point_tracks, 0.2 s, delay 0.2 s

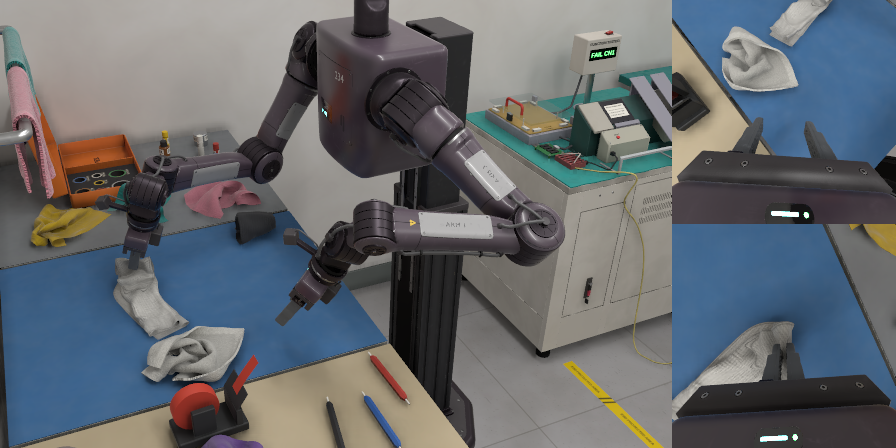R -448 84 1655, -30 72 62, 2 -65 76, 7. L -88 161 1421, -53 61 59, 35 -47 81, 59. Base. Camera 1744, -1 -86 -50
0: (141.0, 221.9, 1.580)
1: (132.0, 265.0, 1.645)
2: (134.8, 256.7, 1.665)
10: (321.7, 271.2, 1.351)
11: (297.1, 295.9, 1.453)
12: (280.6, 319.2, 1.389)
base: (0.000, 0.000, 0.000)

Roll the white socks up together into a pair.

0: (141.3, 235.7, 1.555)
1: (133.0, 270.1, 1.638)
2: (134.1, 260.4, 1.653)
10: (321.8, 271.2, 1.351)
11: (297.2, 295.9, 1.453)
12: (280.7, 319.2, 1.390)
